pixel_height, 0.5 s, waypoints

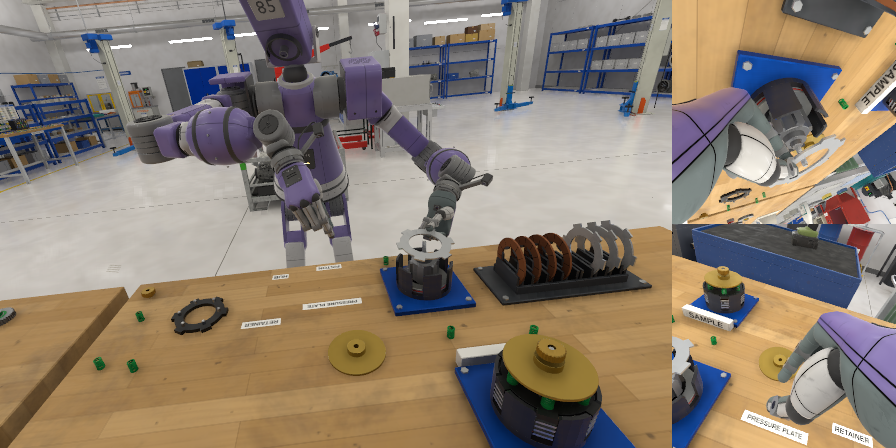R -39 271 581, 37 93 2, 7 0 -100, 9, tips 15 29 124, 15 64 126, 6 44 74, -10 40 66. L 172 322 636, -56 -19 -81, 15 -98 13, 0, tips 16 -41 125, 16 -54 126, 6 -45 63, -10 -43 56. Base. Camera 440, -4 41 91, 100 9 0

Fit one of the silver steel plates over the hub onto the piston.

R328227169500500500499t500500500i500501500m500500500r500500501 L429236103500500500500t502488496i502512496m500500500r500500500 B500500500
